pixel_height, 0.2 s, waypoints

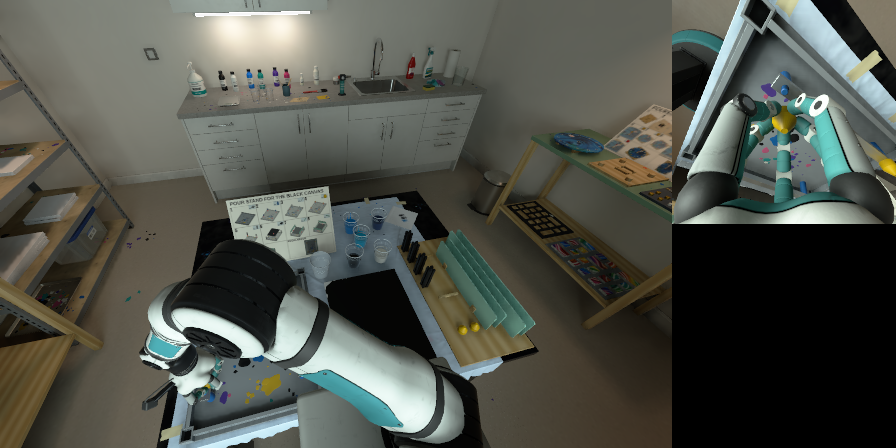R -356 811 207, 0 100 0, 6 0 100, 22, tips 0 -19 146, 19 -6 147, 12 15 146, -11 16 146, -18 -6 146. Base. Camera 914, 0 70 72, 100 0 0

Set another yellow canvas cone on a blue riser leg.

R205382101500500500485t500514493i480510488m488484488r515484486l520503489
